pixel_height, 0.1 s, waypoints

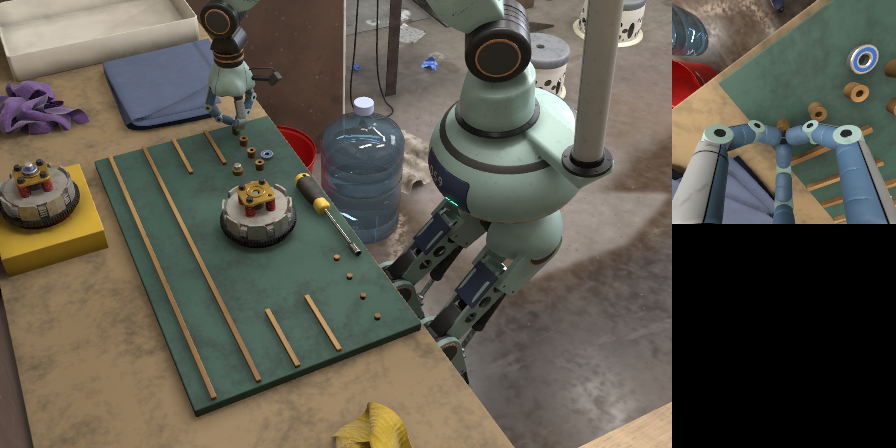R -210 898 1309, 0 100 0, -58 0 -81, 7, tips 0 -12 132, 10 6 133, -10 6 133. Base. Camera 940, 0 67 74, 100 0 0

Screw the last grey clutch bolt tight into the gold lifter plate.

R233102097500500500493t500505497i493496495m507496495 B500500500
